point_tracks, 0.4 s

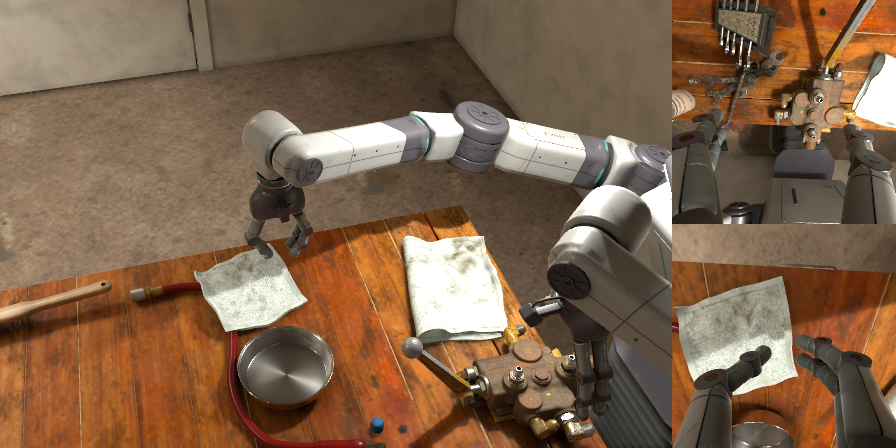R -98 43 1317, 0 73 68, 93 -24 27, 27, tips 0 -22 146, 12 21 147, -12 21 147. L 295 177 973, 0 74 68, -27 -65 71, 126, tips 0 75 145, 12 -74 147, -12 -74 147. Camera 1853, 0 -73 -68
0: (275.7, 195.4, 1.235)
1: (266.6, 250.5, 1.310)
2: (291.8, 243.9, 1.323)
3: (0.000, -0.022, 0.146)
4: (0.012, 0.021, 0.147)
5: (-0.012, 0.021, 0.147)
10: (582.6, 297.7, 0.891)
11: (536.2, 317.5, 1.024)
12: (590.4, 405.7, 0.921)
13: (0.000, 0.075, 0.145)
14: (0.012, -0.074, 0.147)
15: (-0.012, -0.074, 0.147)

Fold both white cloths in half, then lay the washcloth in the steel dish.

0: (274.1, 196.5, 1.235)
1: (265.0, 251.6, 1.310)
2: (290.5, 244.8, 1.323)
3: (0.000, -0.023, 0.146)
10: (583.1, 297.6, 0.891)
11: (536.6, 317.4, 1.024)
12: (590.8, 405.6, 0.921)
